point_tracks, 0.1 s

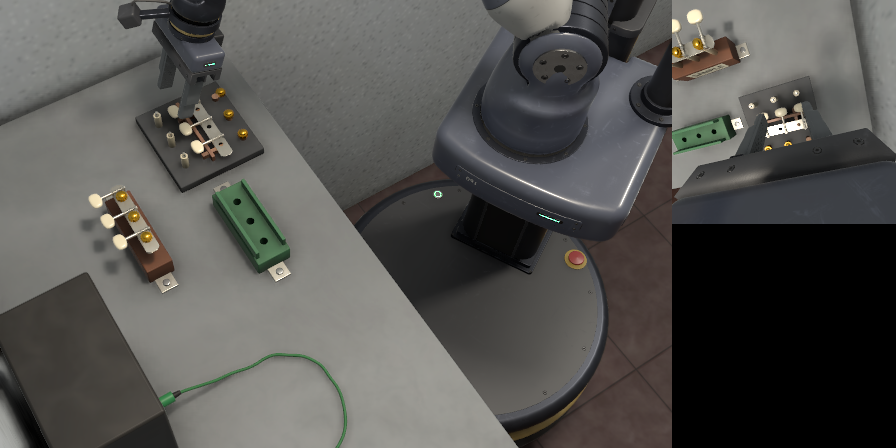R -226 -183 1286, -30 63 72, -54 -73 42, 52. Camera 1116, 4 -51 -86
0: (190.4, 27.6, 1.200)
1: (186.9, 111.1, 1.271)
2: (163.4, 77.0, 1.301)

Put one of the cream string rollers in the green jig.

0: (182.2, 26.1, 1.214)
1: (174.4, 102.8, 1.290)
2: (159.4, 80.8, 1.310)
